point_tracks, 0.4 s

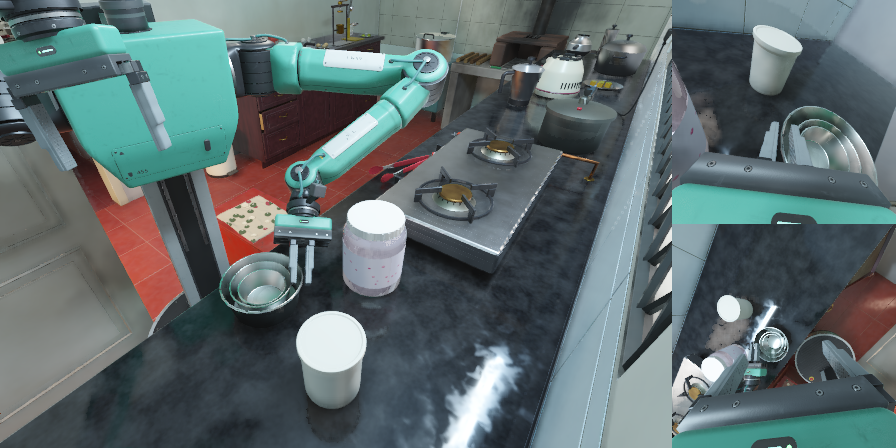R -266 -89 408, 19 87 46, -98 20 3, 110. L -67 102 647, 0 91 -40, -98 -8 -19, 16. Camera 1397, -1 -79 -61
0: (53.7, 35.2, 0.352)
1: (164.0, 137.1, 0.406)
2: (59.1, 159.4, 0.410)
10: (301.9, 219.3, 0.696)
11: (289.9, 276.7, 0.644)
12: (309.1, 277.7, 0.651)

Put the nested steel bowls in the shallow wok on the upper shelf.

0: (54.5, 35.2, 0.352)
1: (164.3, 137.3, 0.406)
2: (59.5, 159.2, 0.410)
10: (301.8, 219.4, 0.697)
11: (294.2, 277.0, 0.647)
12: (304.9, 277.5, 0.650)
